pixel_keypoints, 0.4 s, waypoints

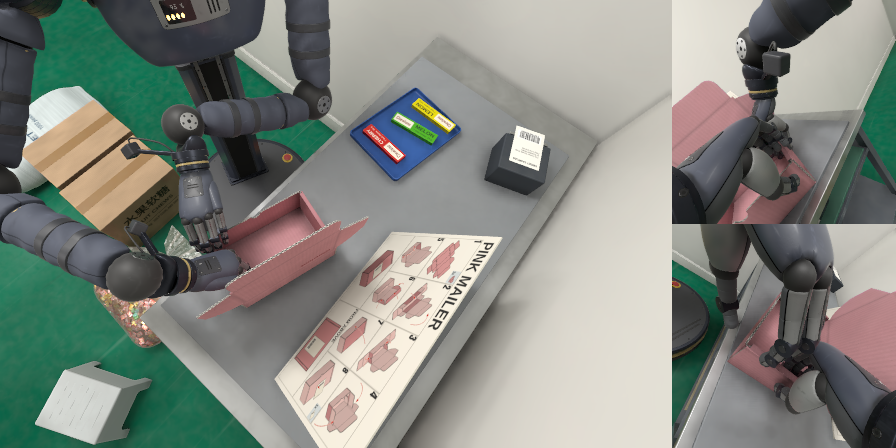R -228 115 700, -4 48 88, 85 -44 28, 4, tips 17 40 122, 21 58 123, 4 59 124, -13 60 121, -27 59 109. L -270 26 683, 3 69 72, -23 -70 67, 45, tips 15 -17 124, 21 -77 125, 4 -77 125, -13 -78 121, -28 -80 109. Camera 1617, 7 -34 -94

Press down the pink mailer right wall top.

R378548509390583510398577507t503526487i499489496m500492498r501498500l500499500 L356457532375505525375536532t500500500i500500499l500500500
